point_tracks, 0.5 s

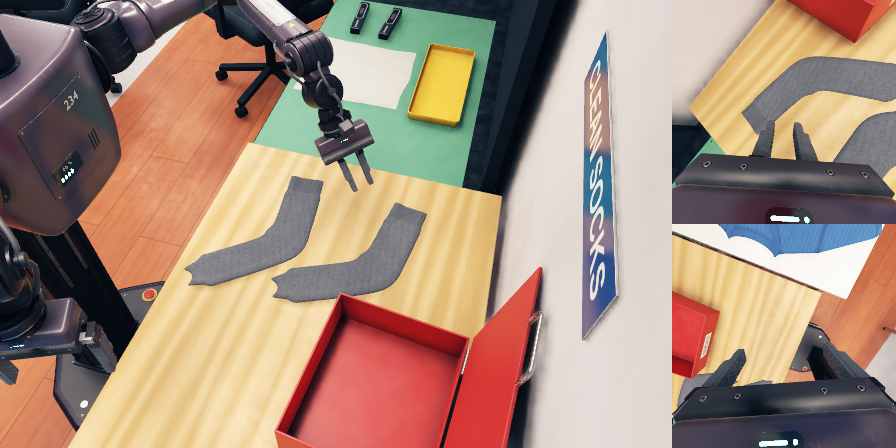R -346 180 675, -1 64 77, -99 10 -9, 110. L 53 -90 1147, 39 82 42, -90 43 0, 26. Base. Camera 961, 0 -63 -77
0: (15.8, 318.8, 0.582)
1: (112.1, 360.2, 0.681)
2: (4.4, 372.9, 0.669)
10: (338.5, 130.6, 1.096)
11: (350.4, 185.5, 1.147)
12: (369.7, 176.3, 1.147)
base: (0.000, 0.000, 0.000)

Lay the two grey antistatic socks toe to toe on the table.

0: (15.5, 319.0, 0.582)
1: (111.9, 360.3, 0.681)
2: (4.2, 373.0, 0.669)
10: (358.5, 140.8, 1.136)
11: (375.7, 190.8, 1.189)
12: (384.7, 177.5, 1.214)
